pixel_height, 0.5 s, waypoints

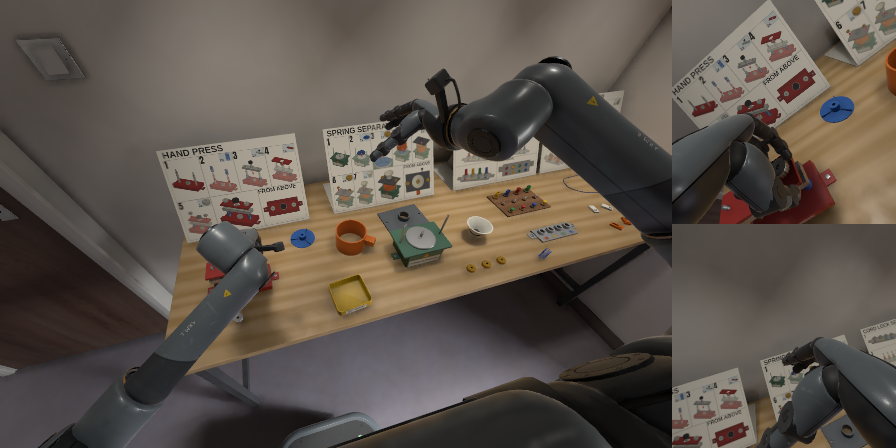R 93 240 461, -70 64 31, 31 -12 94, 96, tips 17 -13 122, 29 106 123, 6 107 125, -18 107 121. L -208 537 374, 1 100 1, 29 0 -96, 19, tips 16 -22 123, 26 -70 125, 6 -44 74, -13 -40 66. Base. Head -14 47. Camera 657, 0 73 68, 100 0 0

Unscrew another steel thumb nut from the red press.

R382136417500500500500 L247261119500499500499t500500500i500502500m500500500r500500500 B500500499 E501500
